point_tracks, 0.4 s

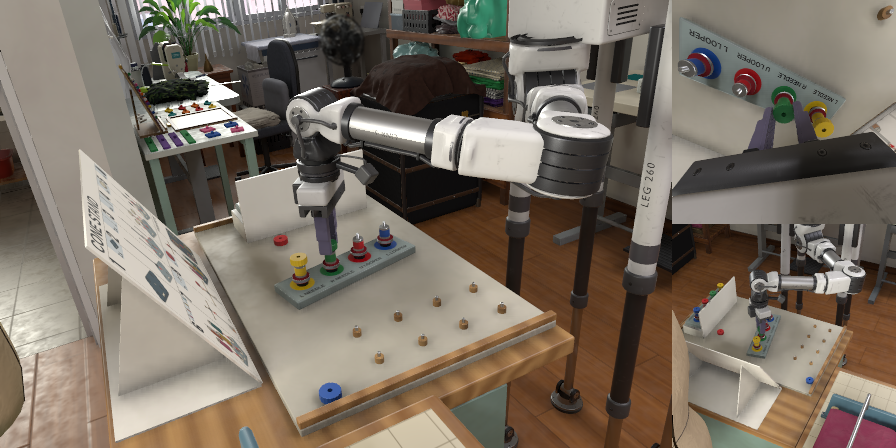R -13 32 901, 10 89 44, -26 45 -86, 26. Base. Camera 501, -10 -89 -44
0: (319.6, 175.7, 0.849)
1: (330.9, 235.2, 0.921)
2: (323.5, 248.2, 0.882)
base: (0.000, 0.000, 0.000)

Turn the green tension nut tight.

0: (320.1, 175.0, 0.848)
1: (331.1, 233.4, 0.925)
2: (324.2, 249.4, 0.875)
